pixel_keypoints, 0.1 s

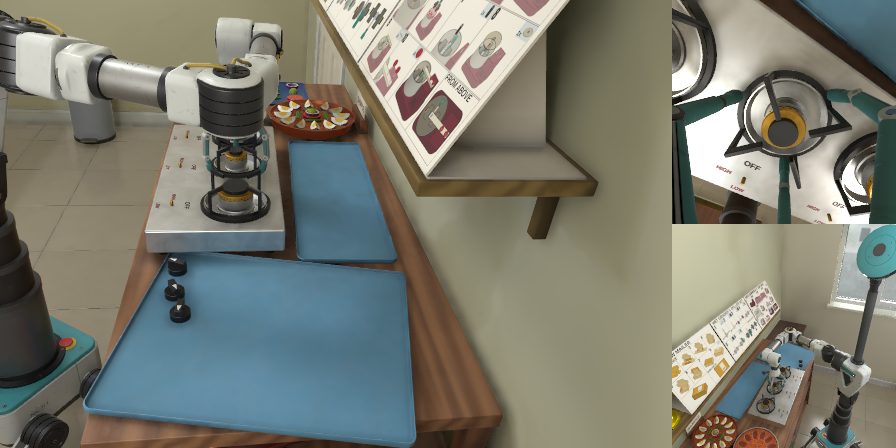R -239 -149 1310, -8 85 52, 16 53 -83, 118, tips 0 -65 199, 58 34 199, -56 33 200. Base. Camera 665, 8 -85 -53

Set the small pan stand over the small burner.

R399337501400392497401426506t501527499i465478497m533480497
